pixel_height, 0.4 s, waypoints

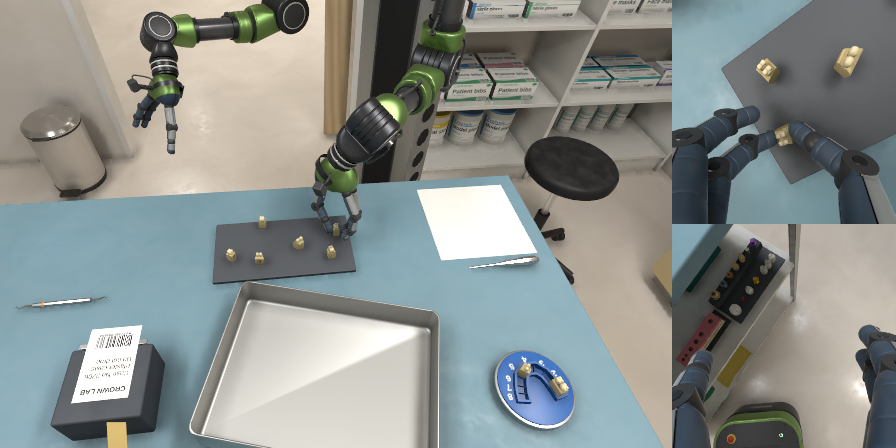R -427 663 873, -33 87 -36, -71 1 70, 126, tips 0 -75 146, 12 74 147, -12 74 147. L 20 667 585, 1 94 -34, -86 18 48, 16, tips 0 13 146, 12 -30 146, -12 -12 146. Base. Camera 703, 2 75 66, 100 -3 0

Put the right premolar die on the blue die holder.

L335217066500501501485t500496499i500500500m500507497 B500500500
